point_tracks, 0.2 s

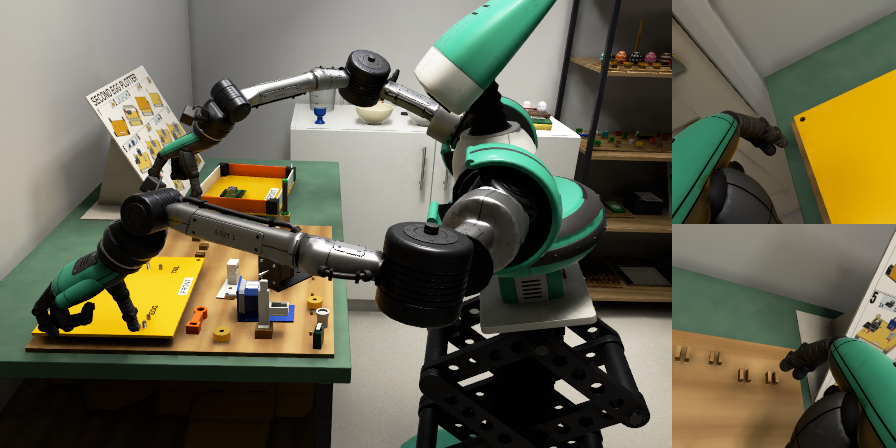R -313 -55 1242, -10 97 24, -91 -18 37, 90, tips 15 -5 125, 24 99 126, 6 99 125, -10 40 66, -21 40 59. L -333 138 875, -5 83 56, 100 -1 10, 89, tips 15 5 125, 23 -99 125, 7 -99 126, -10 -40 66, -21 -39 60. Base. Camera 1378, 3 -92 -38
0: (176.8, 133.6, 1.214)
1: (197.8, 199.8, 1.222)
2: (152.0, 190.5, 1.263)
3: (0.015, -0.005, 0.125)
4: (0.024, 0.099, 0.126)
5: (0.006, 0.099, 0.125)
6: (-0.010, 0.040, 0.066)
7: (-0.021, 0.040, 0.059)
10: (77.6, 253.2, 0.808)
11: (133.7, 322.1, 0.881)
12: (51.6, 323.8, 0.870)
13: (0.015, 0.005, 0.125)
14: (0.023, -0.099, 0.125)
15: (0.007, -0.099, 0.126)
16: (-0.010, -0.040, 0.066)
17: (-0.021, -0.039, 0.060)
base: (0.000, 0.000, 0.000)

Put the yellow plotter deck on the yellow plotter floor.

0: (164.5, 145.9, 1.171)
1: (189.0, 213.5, 1.183)
2: (137.2, 206.0, 1.209)
4: (0.024, 0.098, 0.126)
5: (0.006, 0.100, 0.125)
10: (77.4, 253.0, 0.808)
11: (133.5, 322.0, 0.881)
12: (51.4, 323.6, 0.870)
14: (0.023, -0.099, 0.126)
